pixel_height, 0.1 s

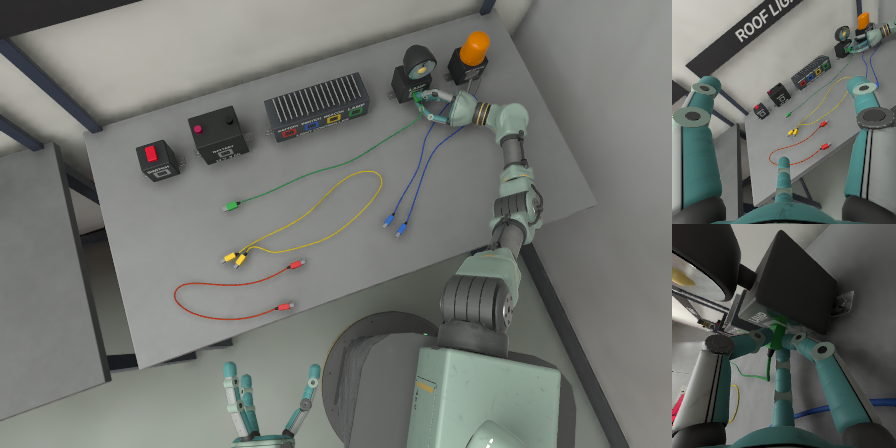R 254 1098 642, -90 23 37, 24 97 -4, 6, tips 0 -22 145, 4 2 146, -6 2 147. L -104 766 -55, -5 20 98, 100 1 5, 142, tips 0 82 147, 71 -41 147, -71 -41 147. Base. Camera 1129, 2 97 25, 100 -2 0

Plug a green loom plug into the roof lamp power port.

R419098031500500500519t500523488i471483472m532483472 L263374362
